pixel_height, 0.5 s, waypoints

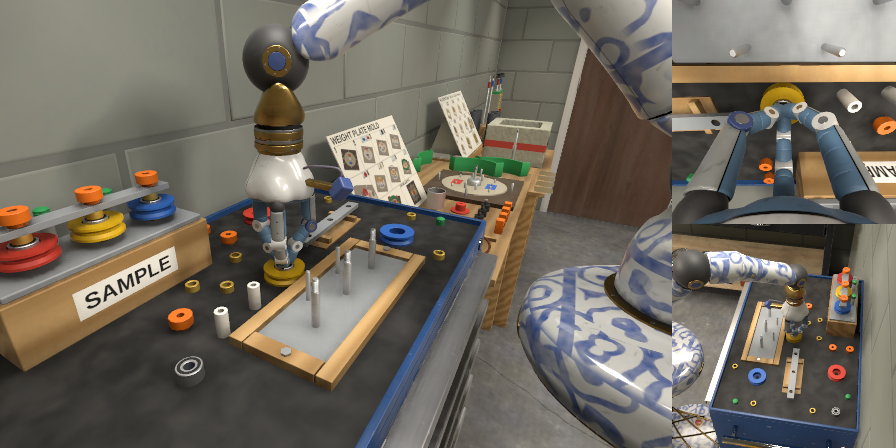R -70 261 475, -1 100 0, -86 -1 -50, 0, tips 0 -6 147, 5 2 147, -5 2 147. Base. Camera 295, 0 41 91, 100 -1 0

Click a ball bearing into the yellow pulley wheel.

R283252038500500499526t500521487i473485479m526485479 B500500500
